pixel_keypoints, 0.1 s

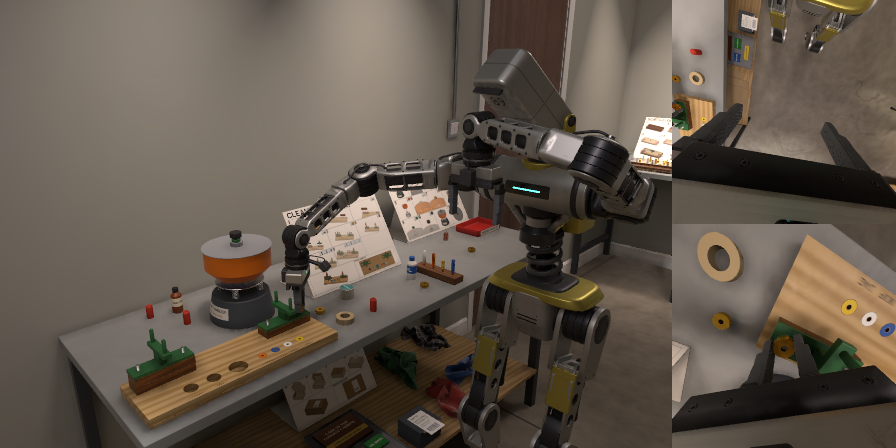R -104 234 1534, 3 95 31, -15 31 -94, 27. L 327 -23 1266, 3 95 31, 66 22 -71, 110. Base. Camera 773, -3 -95 -31

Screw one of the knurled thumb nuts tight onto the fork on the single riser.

R461562501465618492460622511 L639410500 B500500500
